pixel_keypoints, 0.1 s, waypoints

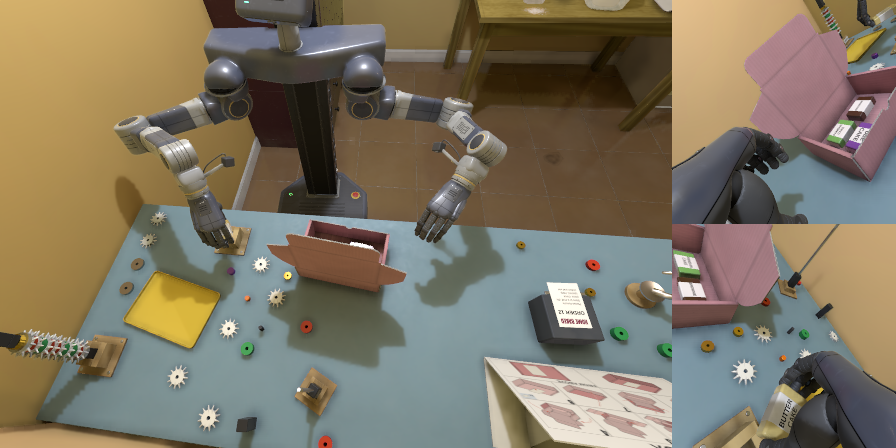R -314 17 865, 2 44 90, 38 83 -41, 61, tips 15 8 124, 21 84 126, 4 83 125, -13 84 122, -28 81 109. L 246 5 818, -16 68 72, 65 -48 59, 62, tips 15 -8 124, 21 -85 126, 4 -85 125, -13 -85 122, -28 -88 109. Base. Camera 1641, -6 -49 -87

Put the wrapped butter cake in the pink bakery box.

R418461513423481505435505517t500507500i500497500m500498500r500500500l500500500 L608452501595492498583512504t500499500i500500500m500501500r500501500l500501500 B500500500
